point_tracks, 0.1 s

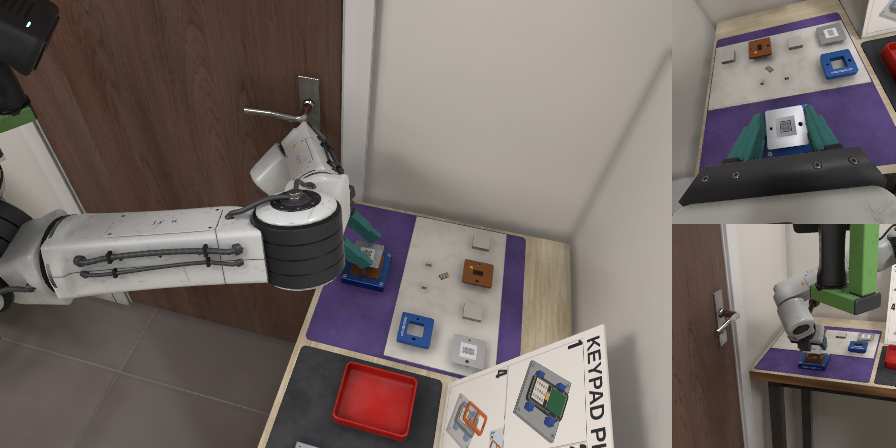R 59 46 977, 72 60 36, -27 72 -64, 55. Base. Camera 829, 0 -66 -75
0: (320.3, 208.6, 0.934)
1: (371.2, 232.8, 1.002)
2: (361.9, 262.6, 0.953)
base: (0.000, 0.000, 0.000)

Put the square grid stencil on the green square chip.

0: (317.3, 213.2, 0.942)
1: (367.5, 238.1, 1.008)
2: (358.9, 265.5, 0.963)
